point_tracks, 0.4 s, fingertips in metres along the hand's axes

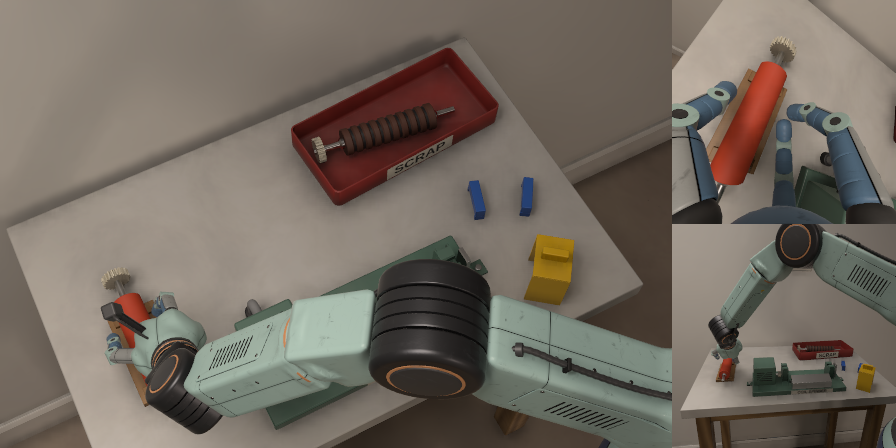R -240 131 1336, -31 -22 93, 89 -40 20, 41, tips 0 -61 147, 10 6 147, -10 6 146. Base. Camera 2109, -1 -48 -88
0: (170.5, 350.4, 1.224)
1: (135.5, 329.9, 1.329)
2: (177.4, 310.8, 1.342)
3 thumb: (0.000, -0.061, 0.147)
4 index: (0.010, 0.006, 0.147)
5 middle: (-0.010, 0.006, 0.146)
base: (0.000, 0.000, 0.000)

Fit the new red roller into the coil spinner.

0: (174.9, 360.8, 1.250)
1: (140.2, 340.0, 1.355)
2: (181.2, 321.1, 1.367)
4 index: (0.011, 0.006, 0.147)
